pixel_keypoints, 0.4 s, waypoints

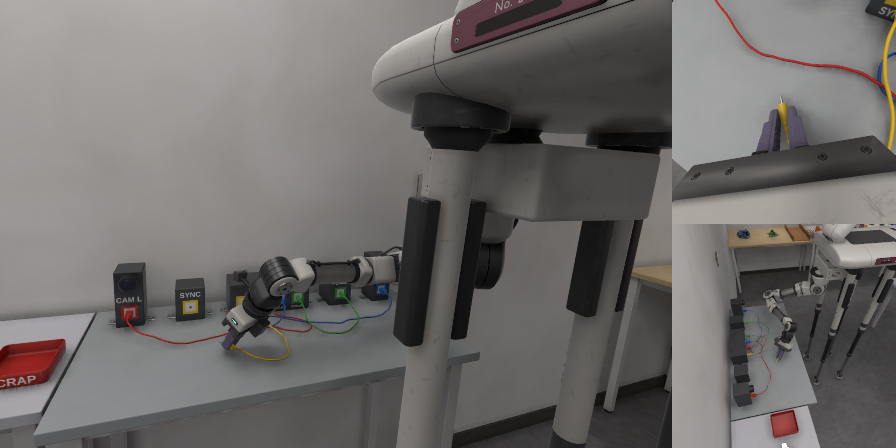R -243 272 853, -56 73 39, 45 -13 89, 11. Base. Camera 468, 6 -98 -18

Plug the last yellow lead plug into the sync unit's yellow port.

R400587513380637538387634522 B500500500
